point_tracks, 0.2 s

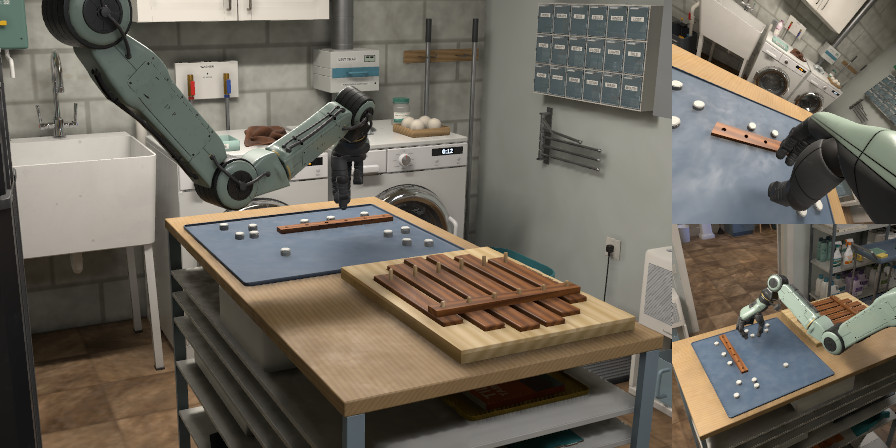R 15 -59 1982, 0 96 27, -3 -27 96, 37, tips 19 28 149, 30 84 150, 8 84 150, -13 49 79. Base. Camera 568, 0 -96 -27
0: (341.6, 146.6, 1.950)
1: (342.1, 200.6, 1.954)
2: (341.2, 194.8, 2.009)
3: (0.019, 0.028, 0.149)
4: (0.030, 0.084, 0.150)
5: (0.008, 0.084, 0.150)
6: (-0.013, 0.049, 0.079)
base: (0.000, 0.000, 0.000)

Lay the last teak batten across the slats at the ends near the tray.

0: (334.7, 144.8, 1.978)
1: (336.9, 197.9, 1.983)
2: (332.4, 192.4, 2.036)
5: (0.008, 0.085, 0.150)
